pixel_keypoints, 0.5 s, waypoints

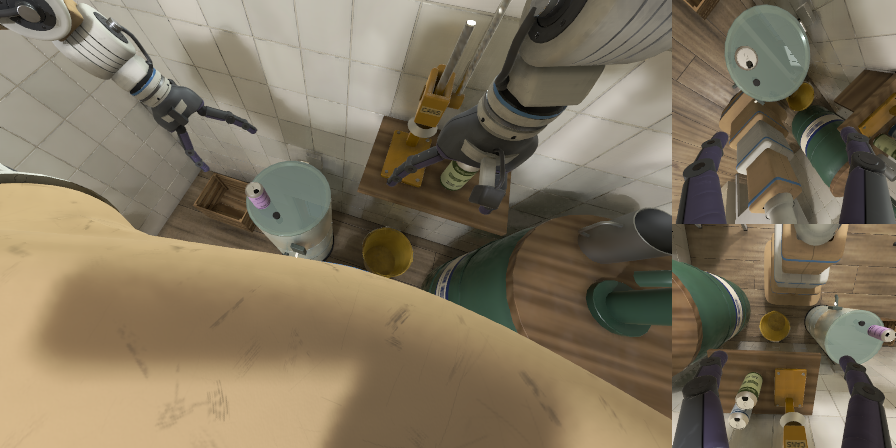R 161 -48 350, 0 36 93, -94 -31 11, 126, tips 0 -74 146, 0 74 147. L -256 -178 525, 39 35 85, 82 -56 -14, 126, tips 0 75 146, 0 -74 147. Camera 820, 0 -36 -93

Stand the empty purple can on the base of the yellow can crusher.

R709394470690491477593450480 L353384659410371633395449616i500500500
